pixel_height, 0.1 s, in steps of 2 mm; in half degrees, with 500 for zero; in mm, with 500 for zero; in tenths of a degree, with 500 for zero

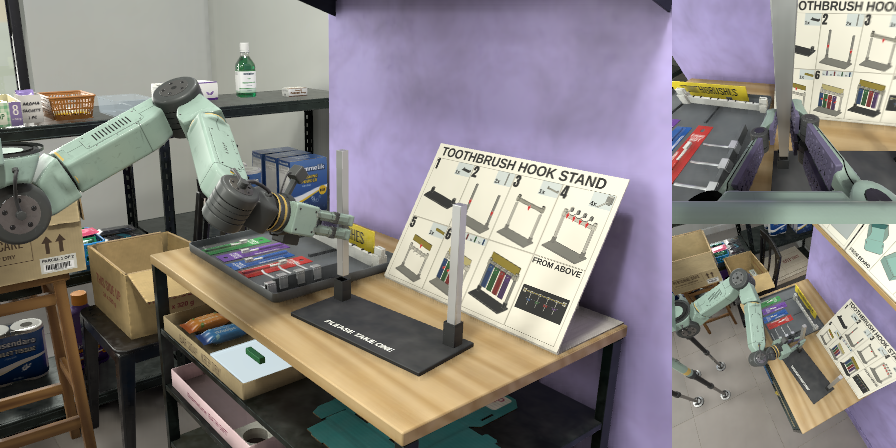R 3 354 1149, 68 34 65, 69 0 -72, 15. Base. Camera 1350, 0 29 96, 100 0 0

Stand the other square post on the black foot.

R337226496500500500485
